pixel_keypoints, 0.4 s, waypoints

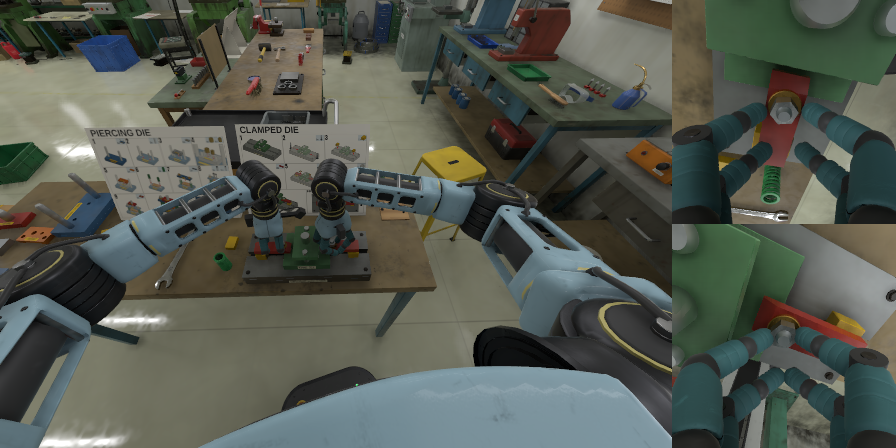R -3 61 612, 4 67 74, 90 -34 27, 15, tips 18 -15 130, 19 16 131, -19 7 127, -19 -7 127. L -172 54 618, -8 63 77, 23 77 -60, 27, tips 19 22 131, 19 -21 131, -19 -18 130, -19 17 130. Base. Camera 624, 0 -61 -79

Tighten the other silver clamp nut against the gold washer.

R498485504496537496505522516t500496500i500505500m500504500r500496500 L432489492446537502435532471t500494500i500505500m500502501r500498501 B500500500
